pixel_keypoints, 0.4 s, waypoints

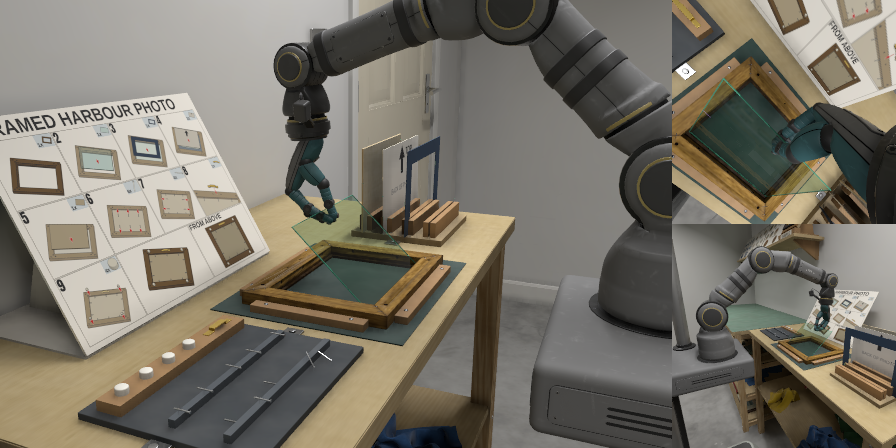R -9 -14 962, 62 78 -5, -68 57 46, 0, tips 12 36 104, 17 44 105, 5 44 106. Base. Camera 352, 0 -96 -27

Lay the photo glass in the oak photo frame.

R422447531482523523475535523t505532479i498477487m500488493 B500500500
